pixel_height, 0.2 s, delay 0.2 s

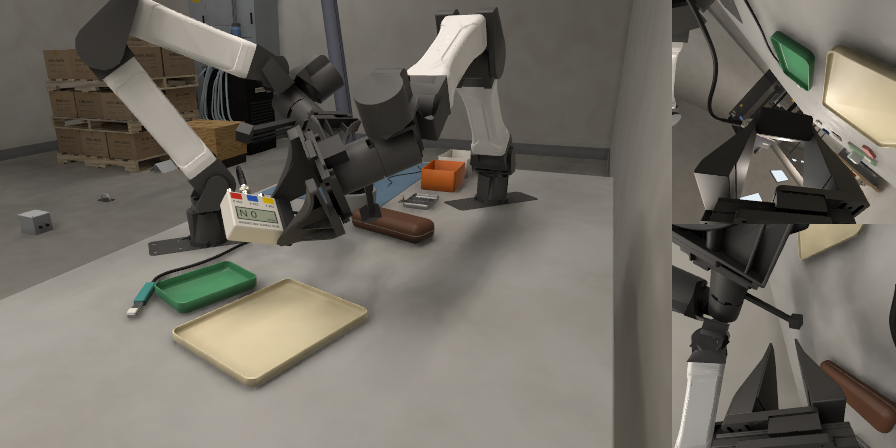R -7 166 767, 59 45 -67, -39 89 26, 28. L -76 215 641, -93 37 -8, 28 53 -80, 60. Camera 319, -1 32 95, 100 2 0

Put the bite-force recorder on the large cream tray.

R332162153500500500499 L297250080471492461490
